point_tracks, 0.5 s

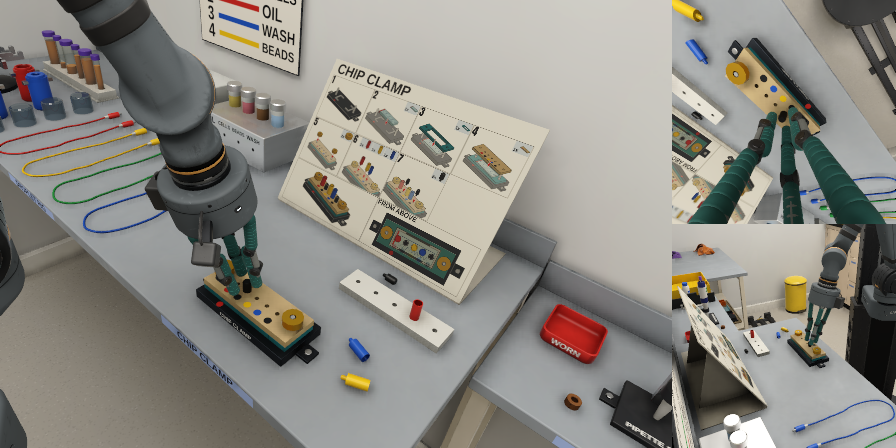R -132 76 636, 7 68 73, -64 59 -48, 22. Base. Camera 502, 10 -81 -57
0: (219.5, 218.7, 0.548)
1: (252.7, 267.1, 0.646)
2: (230.4, 286.5, 0.626)
base: (0.000, 0.000, 0.000)

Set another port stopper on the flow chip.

0: (218.9, 207.1, 0.539)
1: (256.8, 254.5, 0.641)
2: (225.7, 281.2, 0.612)
